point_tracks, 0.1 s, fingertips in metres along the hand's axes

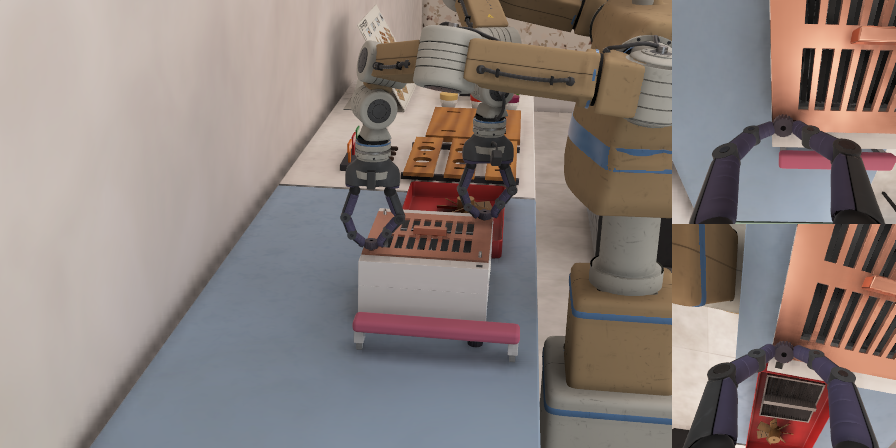R 279 -26 1959, 0 94 34, -100 0 -1, 18, tips 0 -17 146, 0 17 146. L 62 26 1816, 0 94 34, 99 4 -10, 16, tips 0 16 144, 0 -17 145. Base. Camera 1576, 0 -94 -35
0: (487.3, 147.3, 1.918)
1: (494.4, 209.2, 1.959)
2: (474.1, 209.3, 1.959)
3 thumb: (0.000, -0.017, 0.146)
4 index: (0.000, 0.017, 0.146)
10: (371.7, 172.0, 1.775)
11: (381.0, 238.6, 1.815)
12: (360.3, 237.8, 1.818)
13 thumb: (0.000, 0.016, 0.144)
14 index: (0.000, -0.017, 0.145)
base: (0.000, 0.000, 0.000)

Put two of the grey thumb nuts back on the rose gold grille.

0: (487.6, 147.2, 1.918)
1: (490.6, 209.2, 1.959)
2: (478.4, 209.2, 1.959)
3 thumb: (0.000, -0.008, 0.142)
4 index: (0.000, 0.002, 0.140)
10: (371.7, 172.0, 1.775)
11: (376.7, 238.5, 1.815)
12: (364.5, 238.0, 1.818)
13 thumb: (0.000, -0.016, 0.125)
14 index: (0.000, 0.030, 0.113)
